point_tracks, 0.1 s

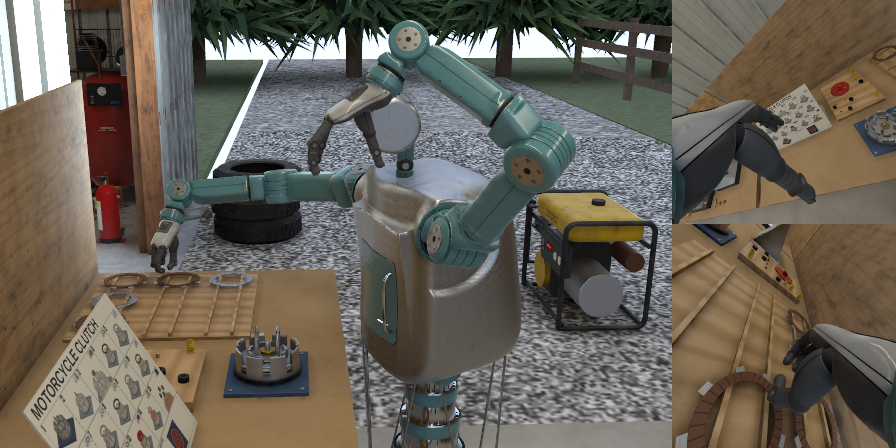R -453 130 2133, -3 98 21, -34 19 -92, 10, tips 18 29 106, 18 64 108, 7 43 74. L 19 -102 1361, 0 96 28, 95 -9 31, 96, tips 15 12 123, 21 -106 124, 4 -106 125. Base. Camera 776, 0 -96 -28
0: (163.7, 227.7, 2.108)
1: (167.5, 270.5, 2.146)
2: (161.5, 273.2, 2.119)
3: (0.018, 0.029, 0.106)
4: (0.018, 0.064, 0.108)
5: (0.007, 0.043, 0.074)
10: (346.1, 91.5, 1.328)
11: (377.8, 160.3, 1.379)
12: (313.4, 165.1, 1.343)
13: (0.015, 0.012, 0.123)
14: (0.021, -0.106, 0.124)
15: (0.004, -0.106, 0.125)
base: (0.000, 0.000, 0.000)

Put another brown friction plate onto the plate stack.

0: (163.8, 229.8, 2.109)
1: (167.7, 272.4, 2.148)
2: (161.5, 275.2, 2.120)
3: (0.017, 0.027, 0.106)
4: (0.017, 0.066, 0.108)
5: (0.007, 0.043, 0.073)
10: (346.0, 91.4, 1.328)
11: (377.8, 160.2, 1.379)
12: (313.4, 165.0, 1.343)
